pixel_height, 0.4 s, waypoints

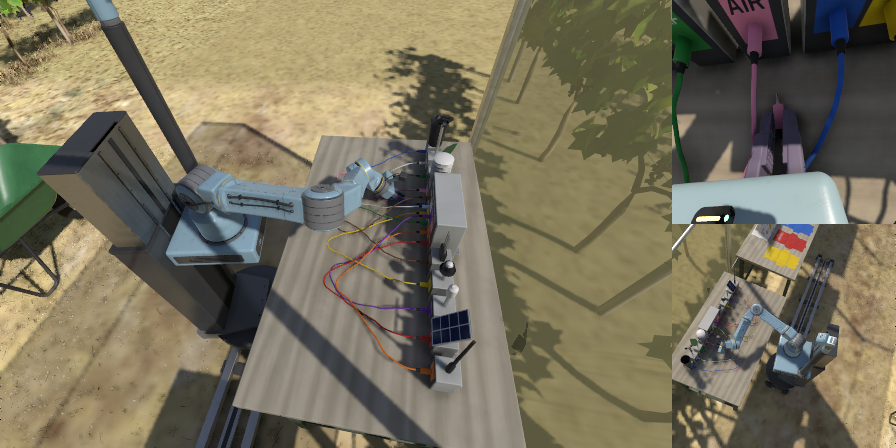R 191 795 757, 77 63 -4, -4 -1 -100, 10. Camera 812, -5 77 63, 100 6 0

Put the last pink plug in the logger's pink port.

R400184104500501500490
